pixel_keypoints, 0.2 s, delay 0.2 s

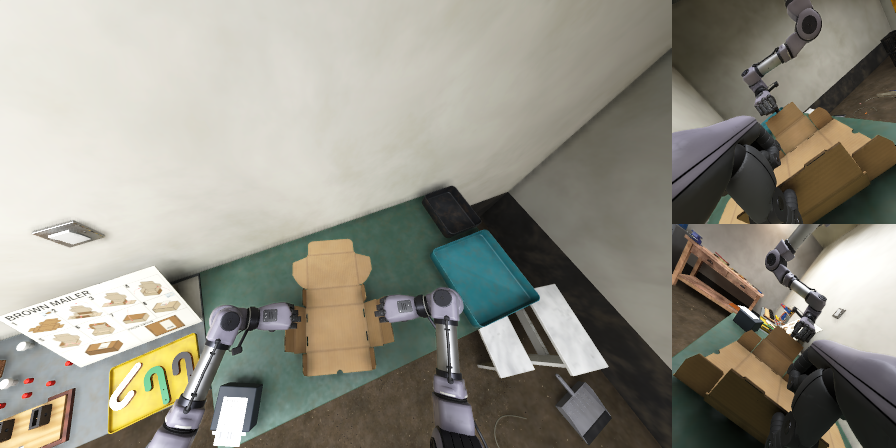R 154 315 753, -36 45 82, -93 -9 -36, 11, tips 16 17 108, 22 42 64, 5 44 74, -11 40 66, -27 38 59. L -138 333 744, 36 43 83, -93 24 28, 11, tips 15 -17 109, 22 -42 63, 5 -43 74, -11 -40 66, -27 -38 59. Base. Head 8 62. Camera 952, 0 -47 -88

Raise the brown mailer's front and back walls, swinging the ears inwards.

R570685439551662466545665473t500500500i500500500m500500499r500499500l500500500 L440606551454627526460627532t500499500i500500500m500500499r500500500l500500500 B500500500
